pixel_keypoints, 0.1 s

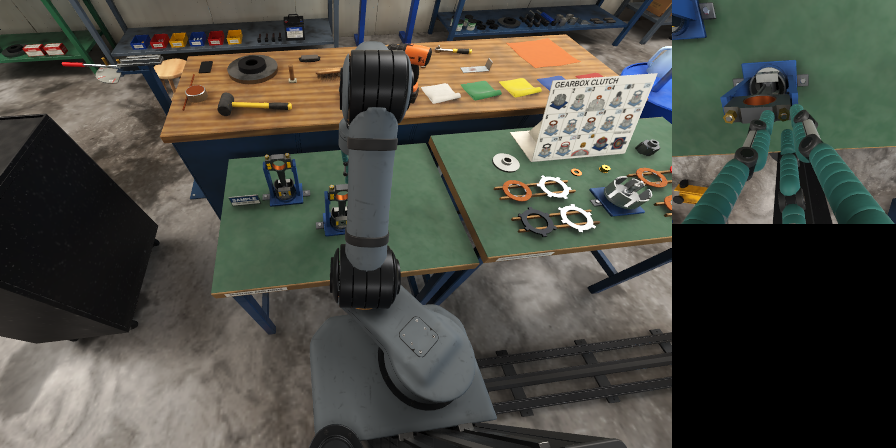R 55 -132 832, -1 54 84, 70 -60 40, 23. Camera 857, 0 -55 -84

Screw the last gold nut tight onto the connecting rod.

R522391459512440469523430466
